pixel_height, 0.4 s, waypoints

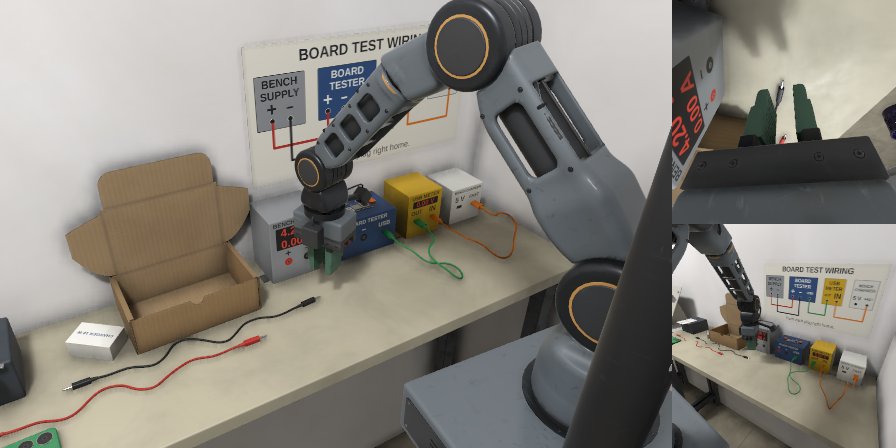R -17 546 784, 1 100 1, 85 0 -53, 22. Base. Camera 623, 0 51 86, 100 0 0

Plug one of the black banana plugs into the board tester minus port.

R306280055499526501500 B500500500
